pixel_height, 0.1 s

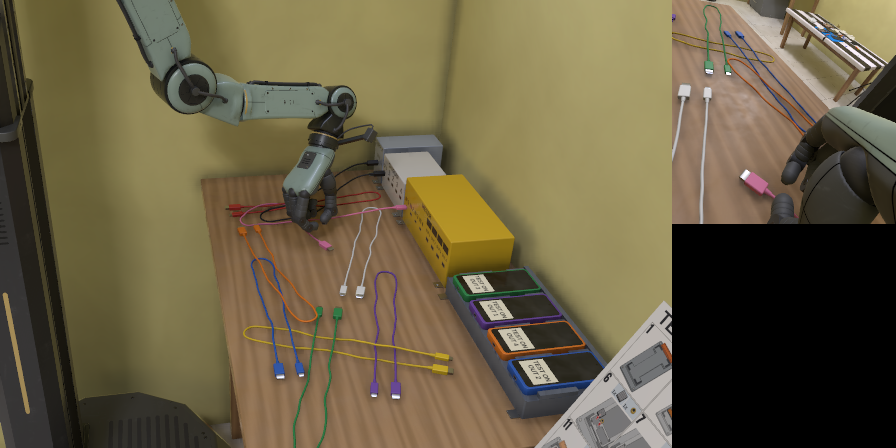R 4 798 1400, 20 97 -10, -67 7 -74, 3, tips 22 40 129, 24 73 130, 8 52 90, -13 48 80. Base. Camera 830, 2 49 87, 100 -5 0

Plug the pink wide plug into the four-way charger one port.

R318227030500500500499t500500499i500500500m500501500r500500500 B500500500
